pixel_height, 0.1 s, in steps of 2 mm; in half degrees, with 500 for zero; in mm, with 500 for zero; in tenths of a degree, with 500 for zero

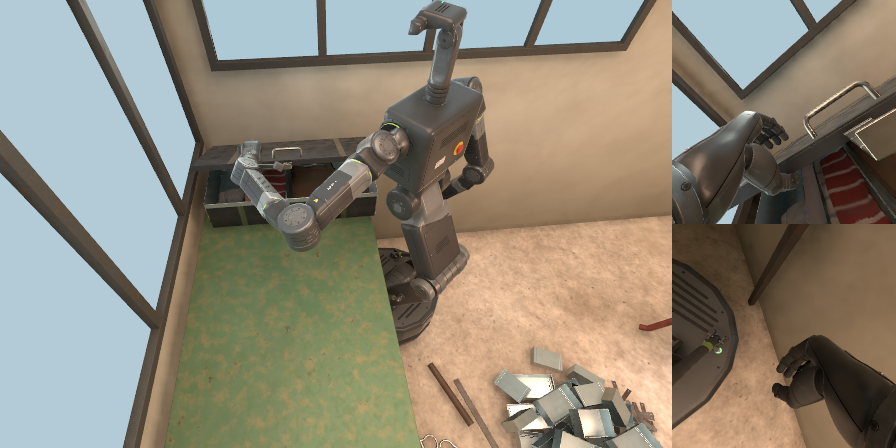R 452 1439 1228, 25 96 -14, -65 27 71, 16, tips 15 31 125, 21 62 126, 4 62 125, -13 62 122, -27 65 110. L -278 840 1002, -5 85 53, 8 53 -85, 51, tips 13 -13 124, 21 -79 126, 4 -79 125, -13 -80 122, -27 -82 109. Base. Camera 1933, 0 77 64, 100 0 0

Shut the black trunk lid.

R421218247500500500499t500499500i500500500m500500500 L259164536503500500485t501493500i500500500m500500500r500500500l500500500
